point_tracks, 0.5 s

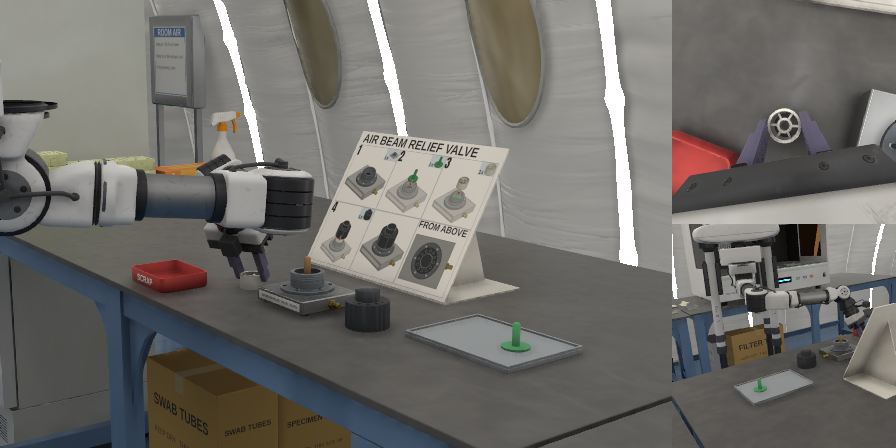R -157 90 1874, 20 76 61, 91 8 -40, 42. Base. Camera 464, 0 -98 -18
0: (233.8, 222.2, 1.801)
1: (236.2, 269.7, 1.887)
2: (265.5, 273.1, 1.862)
base: (0.000, 0.000, 0.000)

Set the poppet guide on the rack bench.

0: (234.1, 222.7, 1.801)
1: (232.5, 269.8, 1.890)
2: (269.5, 274.2, 1.858)
